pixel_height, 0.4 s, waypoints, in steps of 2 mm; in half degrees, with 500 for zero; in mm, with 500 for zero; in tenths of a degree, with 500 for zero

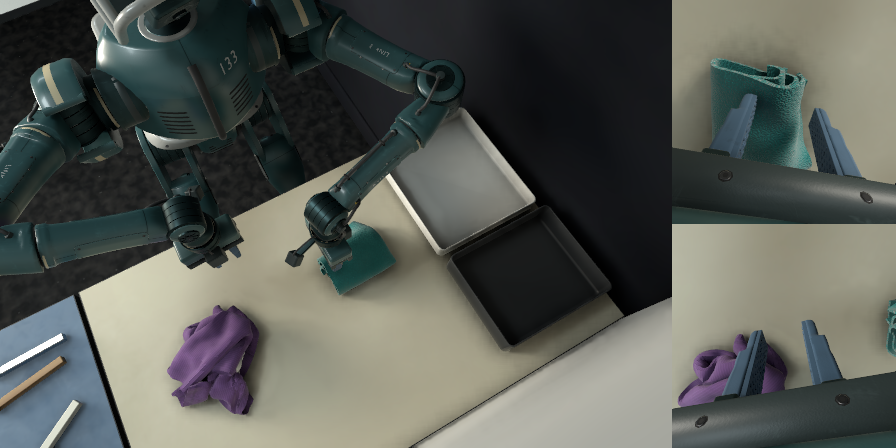R -242 917 330, 9 99 5, 88 -10 46, 33. L -37 984 357, 0 100 0, -49 0 87, 49. Base. Camera 1807, -2 92 40, 100 2 0

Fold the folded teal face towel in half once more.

R225256445 L330256403499502499500 B500500500
